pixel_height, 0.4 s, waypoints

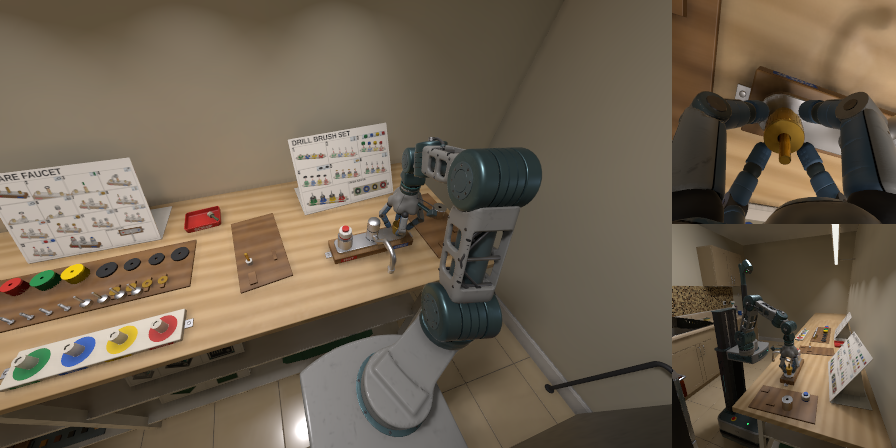R 223 604 557, 0 100 0, -99 0 16, 49, tips 0 -34 157, 34 0 158, 0 34 157, -34 0 157. Base. Head -16 47. Camera 684, 0 73 68, 100 0 0

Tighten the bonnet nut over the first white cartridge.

R397224080501392499501t500500500i500500500m500501500r500500500 E501500
